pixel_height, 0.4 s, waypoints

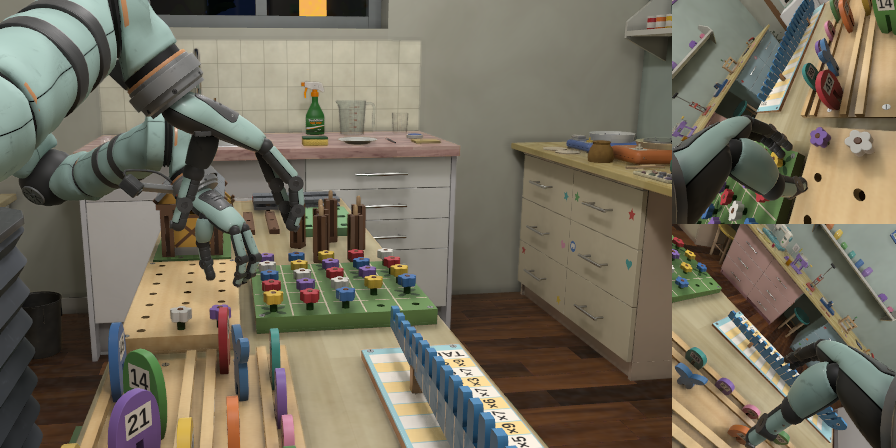R -90 136 624, 0 100 0, 99 0 15, 81, tips 13 -10 103, 18 89 104, 3 90 105. L -149 279 923, 0 100 0, -90 0 44, 35, tips 12 -16 105, 20 -63 105, 5 -64 105. Base. Camera 334, 0 22 98, 100 0 0

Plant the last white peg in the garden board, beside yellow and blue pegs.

R234218198 L181296042500502500501t500500500i500500500m500500500 B500500500
